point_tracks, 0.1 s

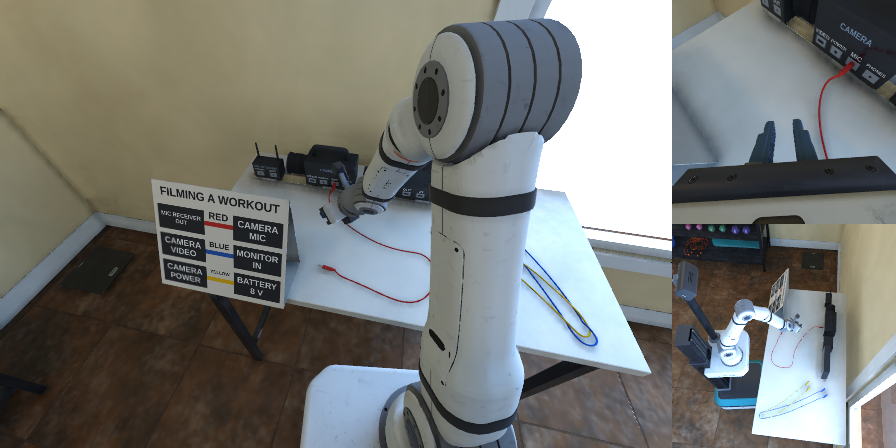R -21 -35 795, -43 12 89, 76 -48 44, 22. Base. Camera 1520, 0 -66 -75
0: (347.5, 202.8, 0.688)
1: (321.6, 214.1, 0.786)
2: (333.0, 207.3, 0.804)
base: (0.000, 0.000, 0.000)

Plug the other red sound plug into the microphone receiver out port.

0: (351.6, 215.8, 0.675)
1: (322.1, 228.7, 0.766)
2: (332.0, 220.0, 0.787)
